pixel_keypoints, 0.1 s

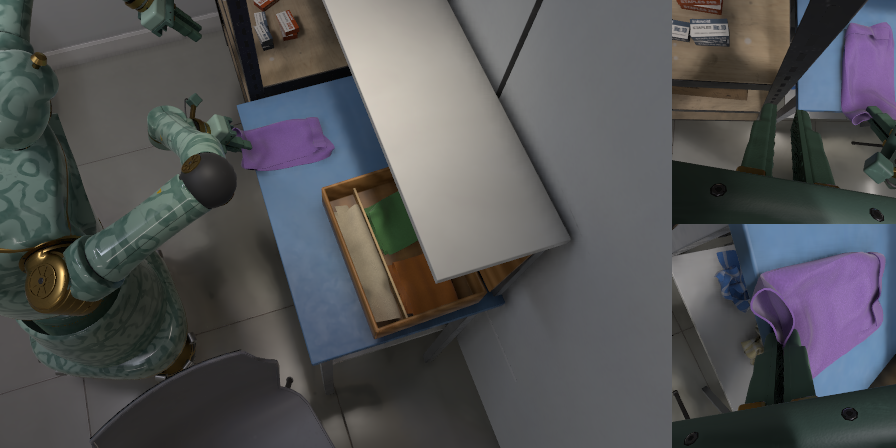R -214 -182 1298, 64 8 76, 69 -49 -53, 3. L -309 -421 1208, 60 29 75, 12 89 -44, 14. Base. Camera 1144, 0 -40 -92

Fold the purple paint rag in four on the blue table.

R365358480404380482408374486 L313164500 B500500500
